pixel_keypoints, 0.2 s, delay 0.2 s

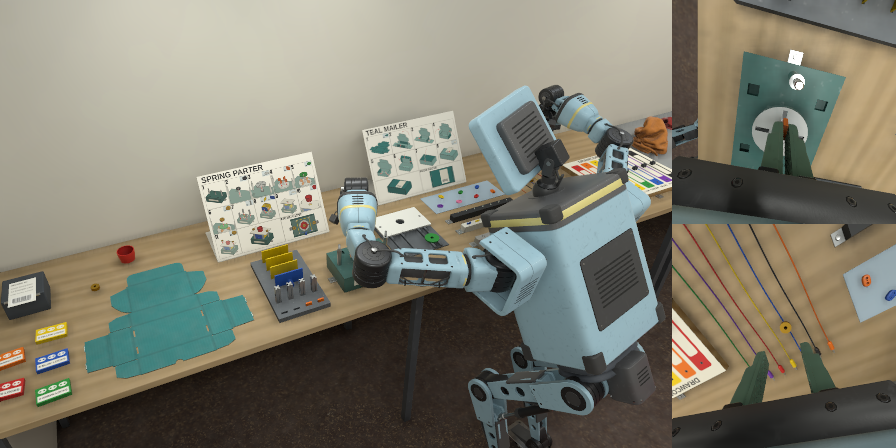R 818 -317 2182, 1 81 58, -99 9 -11, 40. L 63 64 1760, 1 82 57, -41 -52 75, 5. Base. Camera 2002, -1 -81 -58

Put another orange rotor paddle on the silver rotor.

R708339500 L519489506518532504519536508 B500500500
